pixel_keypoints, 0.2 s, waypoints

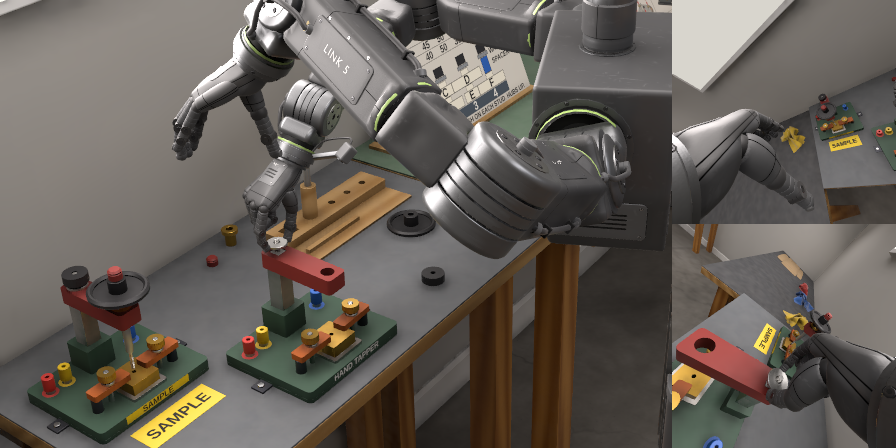R -88 24 1647, 4 88 47, -73 35 -58, 16, tips 14 19 105, 13 58 105, 5 38 53, -9 36 47, -19 35 43. L -115 -85 1241, 7 86 50, 96 7 -26, 81, tips 13 10 103, 18 -89 104, 3 -90 105, -11 -90 102, -24 -88 86. Base. Camera 1010, -7 -86 -50

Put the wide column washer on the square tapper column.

R435418502446523499434531505t501512498i501488497m500500500r500500500l500500500 L383232500 B500500500
